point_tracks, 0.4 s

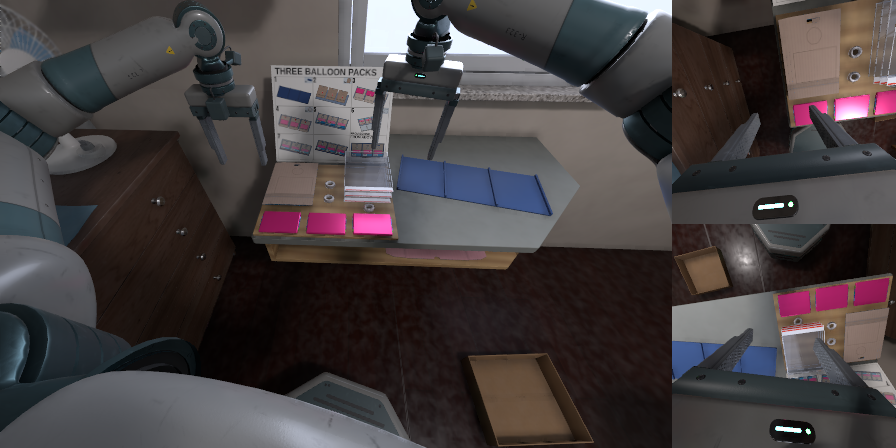R 148 -171 545, -1 64 77, -95 -25 20, 113. L -233 -164 616, 0 64 77, 100 3 -3, 92. Base. Head 18 50. Camera 544, 0 -64 -77
0: (416.0, 88.9, 0.452)
1: (432.6, 152.0, 0.531)
2: (372.4, 140.4, 0.558)
10: (225.9, 110.1, 0.525)
11: (264.3, 158.2, 0.615)
12: (220.1, 157.1, 0.618)
base: (0.000, 0.000, 0.000)
head: (0.308, 0.869)

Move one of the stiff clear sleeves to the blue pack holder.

0: (412.5, 106.7, 0.459)
1: (407.3, 161.3, 0.554)
2: (381.0, 147.9, 0.569)
10: (235.6, 96.2, 0.550)
11: (258.2, 143.9, 0.641)
12: (241.6, 143.6, 0.643)
